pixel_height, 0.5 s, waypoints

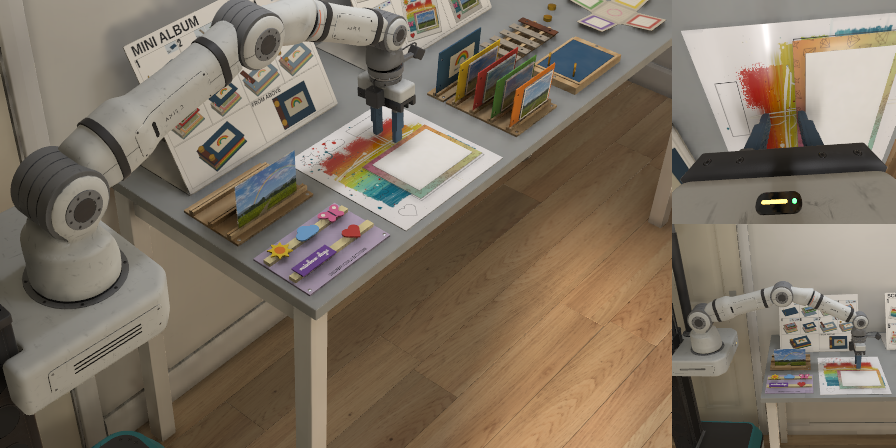R 117 1258 1793, 6 100 -6, 74 -9 -67, 39. Base. Camera 1286, 1 64 77, 100 -1 0

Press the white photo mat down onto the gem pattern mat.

R411139037504500505467 B500500500
